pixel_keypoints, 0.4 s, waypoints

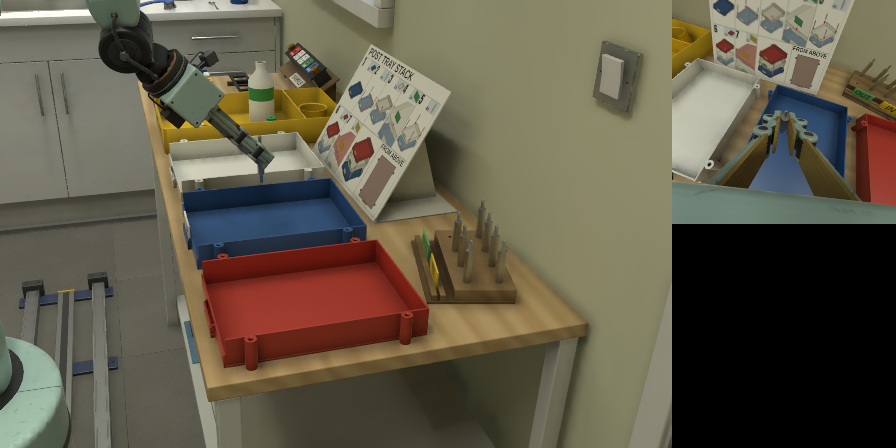R -151 -136 1442, 59 50 63, 50 39 -77, 12. Base. Camera 668, 2 -90 -44

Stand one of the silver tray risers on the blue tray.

R326336518366386518371390526
